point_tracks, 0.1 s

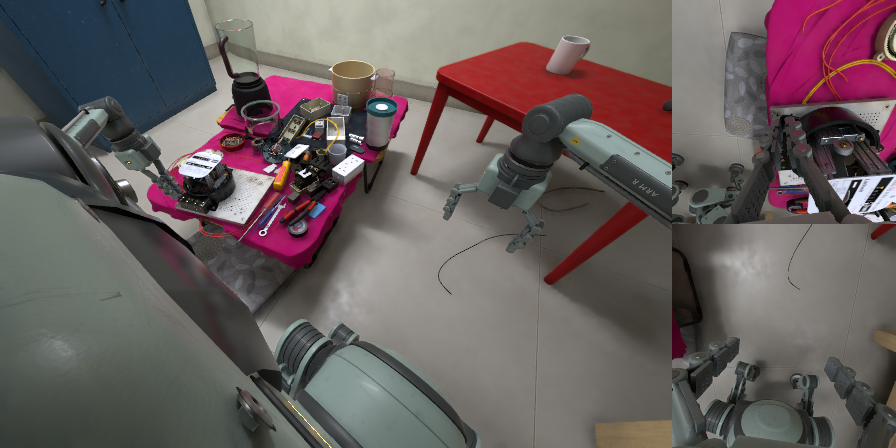R 285 16 532, 0 62 78, 78 49 -39, 116. L -474 -96 773, 21 64 74, 15 -77 62, 6. Camera 604, 0 -62 -78
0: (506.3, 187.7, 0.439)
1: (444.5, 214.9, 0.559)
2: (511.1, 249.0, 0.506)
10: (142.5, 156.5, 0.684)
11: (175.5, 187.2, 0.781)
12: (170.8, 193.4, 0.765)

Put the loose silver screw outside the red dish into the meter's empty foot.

0: (506.3, 187.8, 0.439)
1: (444.6, 214.9, 0.559)
2: (511.2, 249.0, 0.506)
10: (144.9, 158.6, 0.690)
11: (176.9, 189.3, 0.786)
12: (173.3, 194.2, 0.773)
